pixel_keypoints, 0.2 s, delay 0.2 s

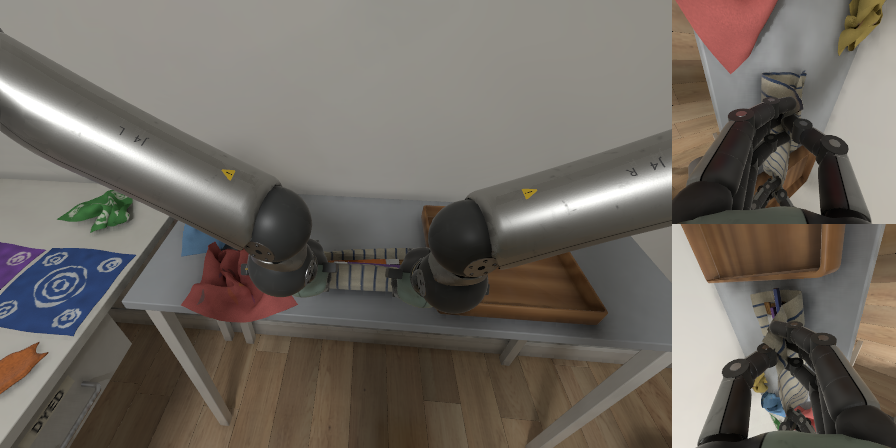R 135 97 611, 0 14 99, -12 98 -14, 0, tips 0 -7 146, 23 -6 144, 0 8 149, -23 -5 144. L -39 84 616, 11 16 98, 3 -99 16, 0, tips 0 8 145, 23 4 144, 0 -7 149, -23 4 144. Base. Camera 550, 0 -76 -65

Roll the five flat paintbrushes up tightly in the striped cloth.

R587609492571587494570608494t500514493i500500500m500486495r500498499 L462596490477581492476598493t500487494i500500501m500514494r500501499
